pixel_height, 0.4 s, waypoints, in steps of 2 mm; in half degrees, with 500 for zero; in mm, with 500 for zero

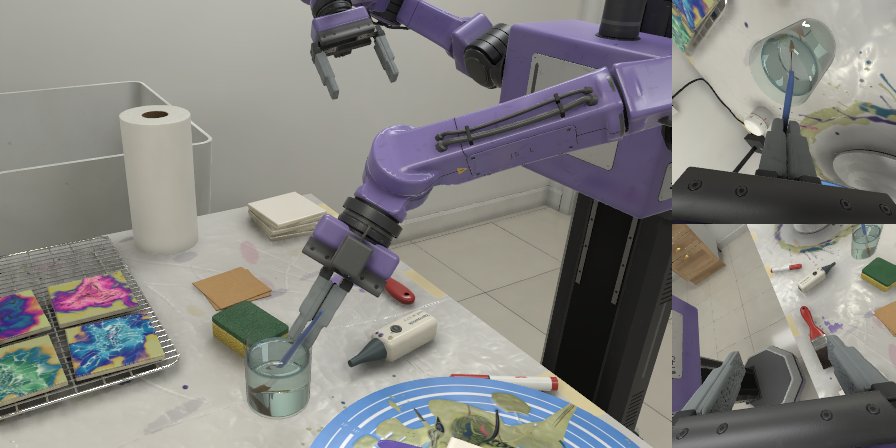R 53 259 1067, 38 68 -63, -92 22 -31, 94. L -20 418 585, -49 77 -41, 87 44 -21, 5. Camera 1305, 1 44 90, 100 -3 0

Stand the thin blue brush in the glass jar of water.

R362080523 L303331443499500499537
